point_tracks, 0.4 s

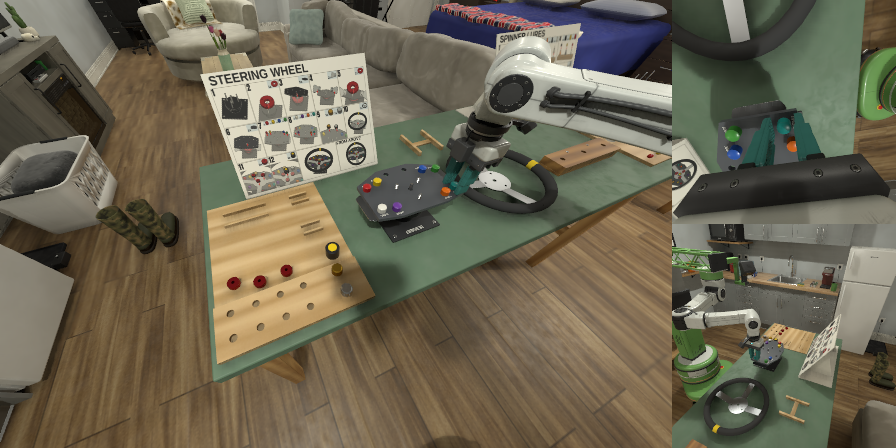R 276 -94 517, 0 63 78, 38 72 -58, 29. Base. Camera 444, 0 -63 -78
0: (481.3, 133.6, 0.423)
1: (447.4, 175.9, 0.531)
2: (462.3, 189.1, 0.503)
base: (0.000, 0.000, 0.000)

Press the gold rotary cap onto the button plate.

0: (485.5, 125.2, 0.409)
1: (449.8, 170.4, 0.517)
2: (465.2, 183.7, 0.488)
